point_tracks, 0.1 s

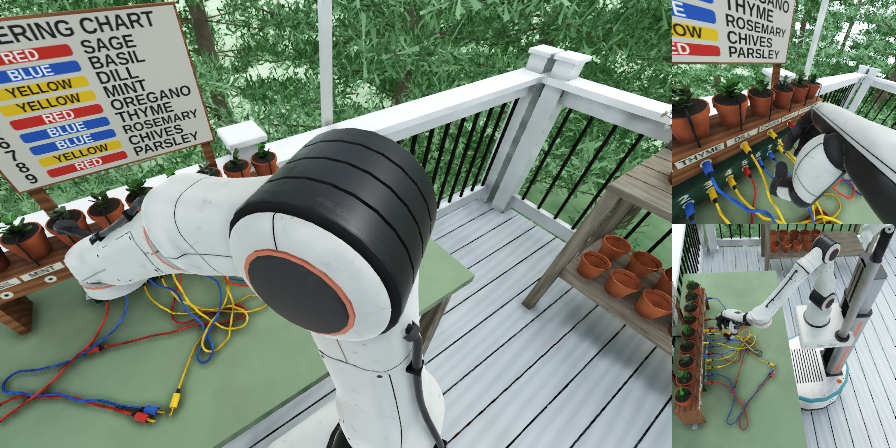R -367 57 732, -35 43 83, 44 -71 55, 10, tips 25 44 155, 25 89 157, 9 62 106, -14 57 94, -30 55 85. Base. Head -33 44. Camera 721, 0 -72 -69
0: (173.3, 225.9, 0.632)
1: (172.7, 252.5, 0.724)
2: (182.0, 242.6, 0.741)
3: (0.025, 0.044, 0.155)
4: (0.025, 0.089, 0.157)
5: (0.009, 0.062, 0.106)
6: (-0.014, 0.057, 0.094)
7: (-0.030, 0.055, 0.085)
base: (0.000, 0.000, 0.000)
head: (-0.571, 0.766)

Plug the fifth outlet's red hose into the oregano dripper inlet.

0: (153.8, 235.0, 0.614)
1: (152.0, 265.2, 0.697)
2: (160.7, 254.2, 0.716)
3: (0.024, 0.044, 0.155)
6: (-0.014, 0.057, 0.093)
7: (-0.030, 0.056, 0.084)
